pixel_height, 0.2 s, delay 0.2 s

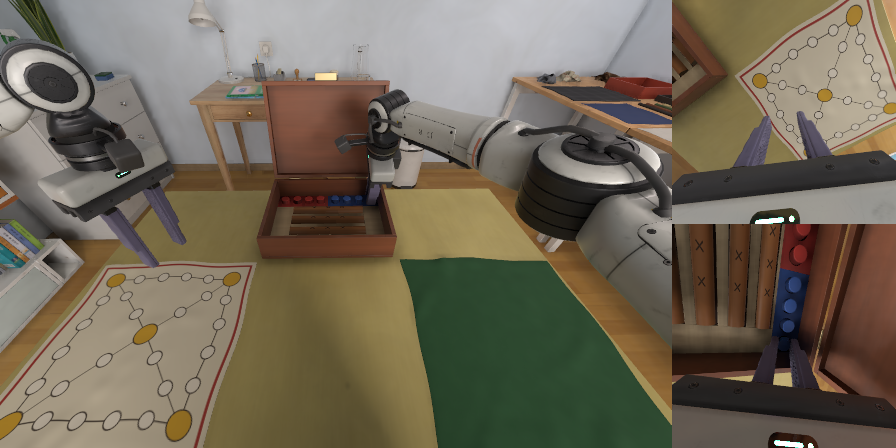R 94 398 557, -1 95 32, -1 -32 95, 20. L -295 320 295, 0 100 0, -41 0 -91, 45. Base. Head 0 42. Camera 432, 0 67 74, 100 0 0

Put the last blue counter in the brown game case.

R370196032500500500480 L163247113500500500501 B500500500
